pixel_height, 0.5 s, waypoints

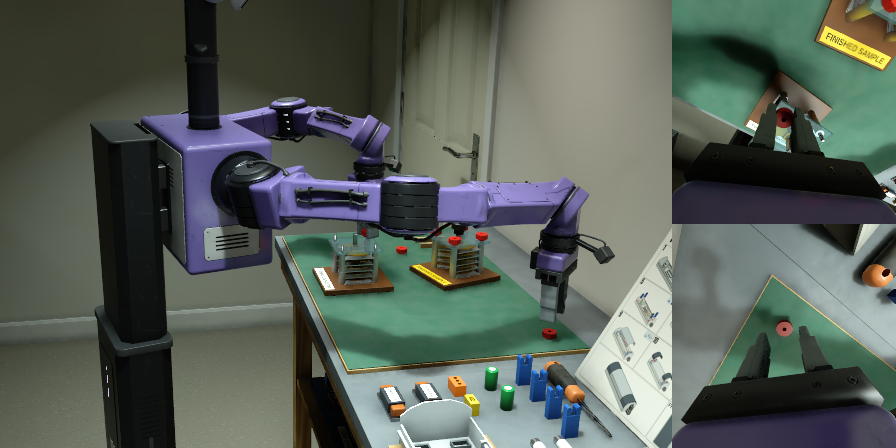R 412 607 1405, 0 100 0, -53 0 -85, 42. L 79 556 1715, 0 100 0, 60 0 -80, 23. Base. Camera 673, 0 30 95, 100 -2 0

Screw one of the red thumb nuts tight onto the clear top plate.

R551310066 L366230116500643500490 B500500500
